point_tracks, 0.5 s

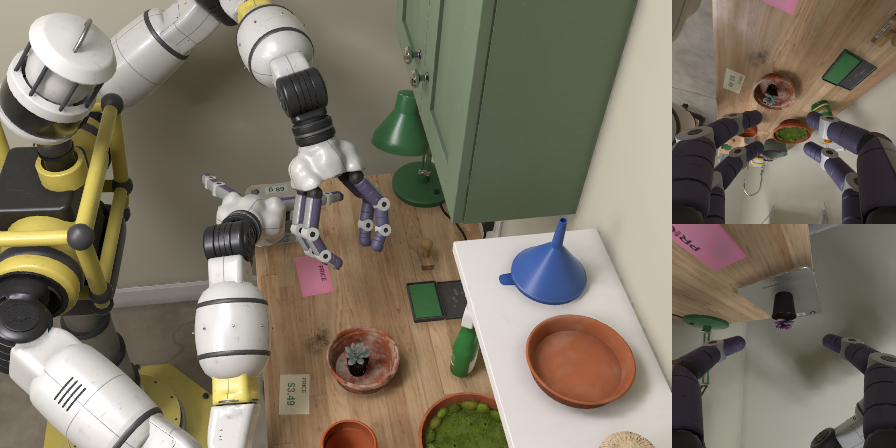R -154 -64 1977, 18 -31 93, -98 -14 15, 127, tips 29 -75 230, 29 77 235, -29 160 210, -29 -160 210. L 29 50 1722, 29 92 26, 87 -36 34, 72, tips 29 49 234, 29 -49 234, -29 -48 234, -29 48 235. Camera 1559, -1 -69 -73
0: (257.4, 210.9, 1.865)
1: (300.8, 200.5, 1.966)
2: (241.4, 192.1, 1.988)
3: (0.029, -0.075, 0.230)
4: (0.029, 0.077, 0.235)
5: (-0.029, 0.160, 0.210)
6: (-0.029, -0.160, 0.210)
10: (332.4, 193.3, 1.690)
11: (367.8, 238.7, 1.737)
12: (329.7, 255.2, 1.706)
13: (0.029, 0.049, 0.234)
14: (0.029, -0.049, 0.234)
15: (-0.029, -0.048, 0.234)
16: (-0.029, 0.048, 0.235)

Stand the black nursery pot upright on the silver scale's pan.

0: (254.2, 206.0, 1.828)
1: (298.0, 195.5, 1.930)
2: (238.0, 187.4, 1.950)
3: (0.029, -0.073, 0.228)
4: (0.029, 0.077, 0.234)
10: (332.4, 193.4, 1.690)
11: (367.7, 238.8, 1.737)
12: (329.7, 255.3, 1.706)
15: (-0.029, -0.049, 0.234)
